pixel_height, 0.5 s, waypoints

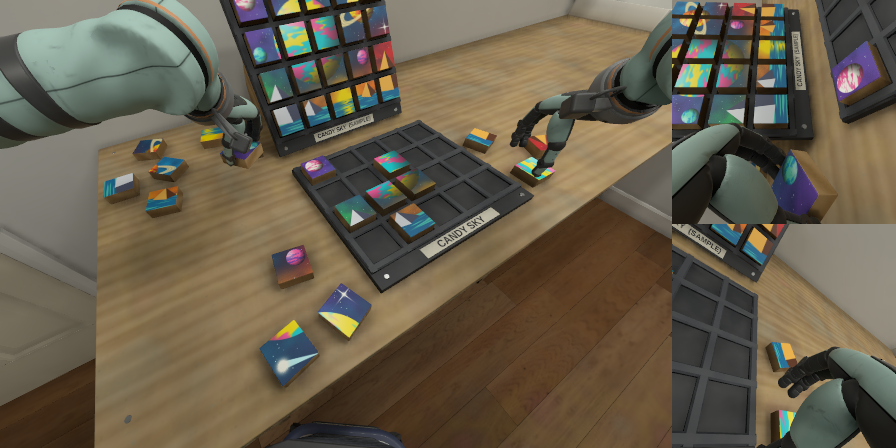R 299 248 325, 0 100 -1, 7 0 100, 61, tips 12 2 104, 18 76 106, 3 76 106. L -167 248 357, -32 94 12, -36 0 -93, 45, tips 13 -9 105, 18 -66 105, 3 -66 106. Base. Head 4 32. Camera 332, -2 79 61, 100 3 0

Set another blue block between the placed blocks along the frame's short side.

R527153085500500500501t500500500i500500500m500500500 L262153082500564499485t501482498i500511499m500507499 E500500
